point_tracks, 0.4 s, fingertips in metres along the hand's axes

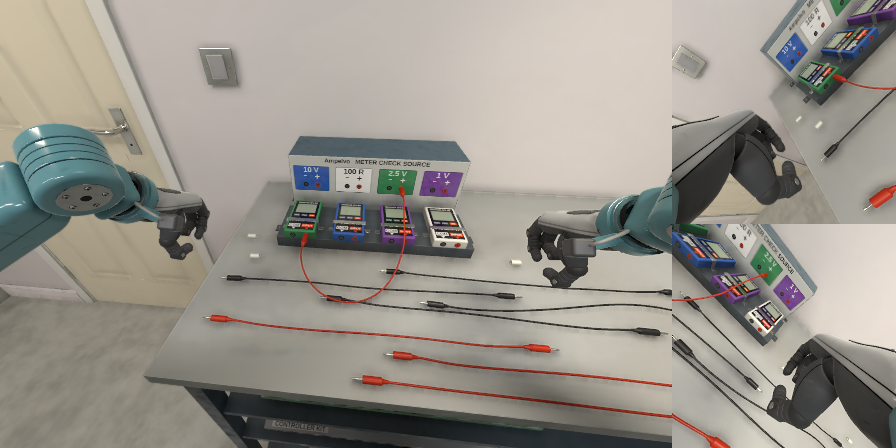R 328 73 412, 9 79 60, 11 -61 78, 10, tips 17 30 106, 18 65 108, 6 44 75. L -253 38 458, -9 78 62, -10 61 -79, 9, tips 18 -30 106, 18 -64 108, 6 -43 74. Base. Head 6 38. Camera 424, 0 -79 -61
0: (576.6, 206.1, 0.339)
1: (545.8, 275.8, 0.400)
2: (536.1, 261.9, 0.424)
3 thumb: (0.017, 0.030, 0.106)
4 index: (0.018, 0.065, 0.108)
5 middle: (0.006, 0.044, 0.075)
10: (172.3, 185.7, 0.384)
11: (188.1, 250.4, 0.447)
12: (196.9, 239.2, 0.470)
13 thumb: (0.018, -0.030, 0.106)
14 index: (0.018, -0.064, 0.108)
15 middle: (0.006, -0.043, 0.074)
base: (0.000, 0.000, 0.000)
head: (0.100, 0.659)

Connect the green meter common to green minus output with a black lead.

0: (576.6, 206.2, 0.339)
1: (545.8, 275.9, 0.400)
2: (536.1, 262.0, 0.423)
3 thumb: (0.018, 0.030, 0.106)
10: (202.5, 214.6, 0.436)
11: (213.1, 269.1, 0.498)
12: (219.4, 258.2, 0.521)
13 thumb: (0.018, -0.029, 0.106)
14 index: (0.018, -0.065, 0.108)
15 middle: (0.006, -0.044, 0.073)
